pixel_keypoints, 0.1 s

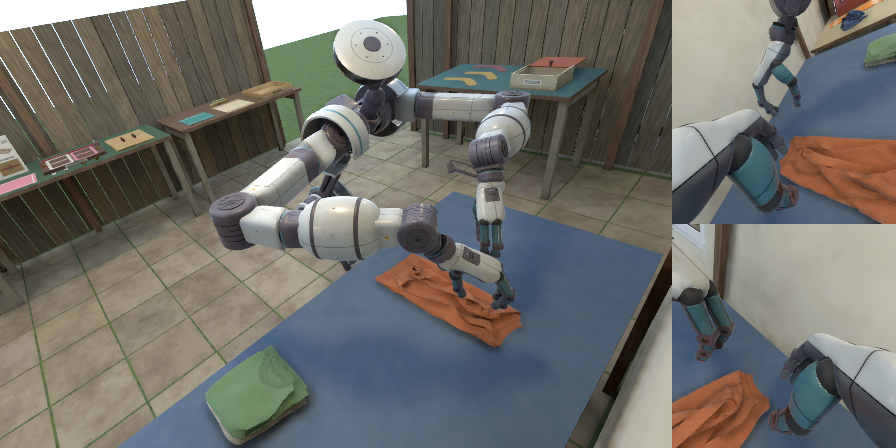R 339 168 842, 26 74 62, 88 9 -46, 56, tips 21 20 153, 30 96 155, 6 96 154. L 408 55 979, 13 85 51, 11 -52 84, 55, tips 21 -20 153, 30 -96 155, 6 -96 155. Base. Camera 828, -15 -82 -56

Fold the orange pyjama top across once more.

R642554502626600500657609503t500500500i500500500m500500500 L655475487646521491658546481t500500500i500500500m500500500 B500500500
